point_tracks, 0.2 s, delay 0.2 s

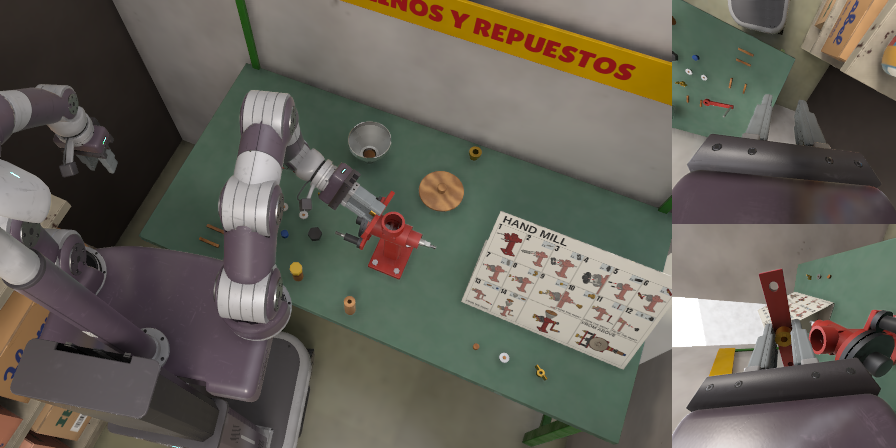R 86 -26 1350, 81 58 1, -37 51 77, 24. L -502 -130 1321, 4 40 91, -98 -15 11, 34. Base. Camera 1515, -4 -41 -91
0: (329.6, 179.3, 1.349)
1: (378.3, 205.9, 1.333)
2: (369.9, 216.3, 1.367)
10: (77.8, 132.6, 1.211)
11: (89.4, 160.9, 1.324)
12: (113.0, 164.4, 1.318)
base: (0.000, 0.000, 0.000)

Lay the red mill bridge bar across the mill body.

0: (299.1, 179.4, 1.464)
1: (344.1, 198.2, 1.431)
2: (344.0, 202.1, 1.449)
10: (77.5, 132.7, 1.211)
11: (89.2, 161.1, 1.324)
12: (112.7, 164.6, 1.318)
